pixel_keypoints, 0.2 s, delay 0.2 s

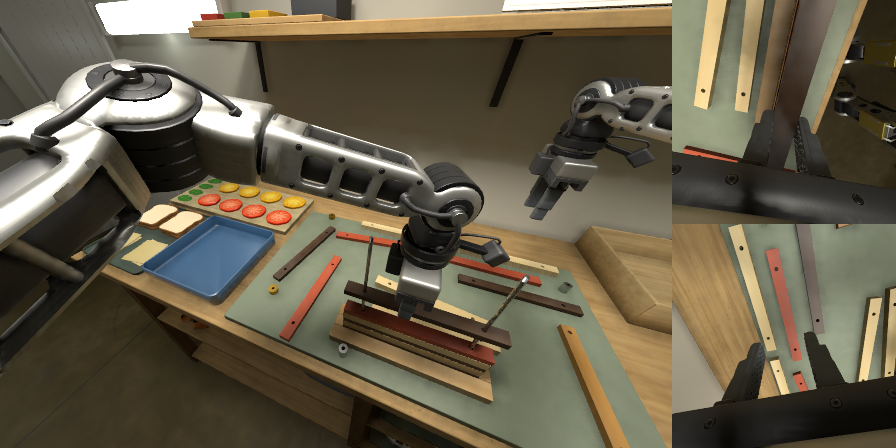R 436 -36 491, 0 79 61, -38 57 -73, 43. L 119 135 377, -1 79 61, -37 57 -74, 23. Base. Head 0 38. Camera 503, 0 -79 -61

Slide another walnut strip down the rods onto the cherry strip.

R731394500 L579576591561663561567619586 B500500500
